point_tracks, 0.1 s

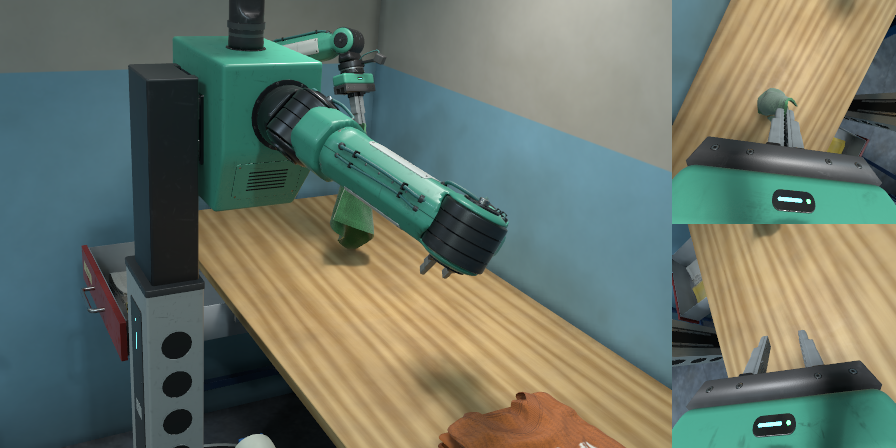R 213 99 1642, -35 49 80, 94 18 29, 42. L 62 -273 2017, 15 99 3, -71 13 -70, 3. Base. Camera 1696, 6 -93 -37
0: (461.2, 243.0, 1.546)
1: (421.3, 266.8, 1.633)
2: (447.5, 271.6, 1.651)
10: (351.7, 74.3, 2.014)
11: (355.5, 119.6, 2.009)
12: (361.4, 119.4, 2.025)
base: (0.000, 0.000, 0.000)

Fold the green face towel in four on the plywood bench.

0: (461.1, 243.0, 1.546)
1: (421.2, 266.8, 1.633)
2: (447.4, 271.6, 1.651)
10: (354.2, 72.7, 1.983)
11: (358.7, 118.5, 1.975)
12: (364.7, 118.2, 1.988)
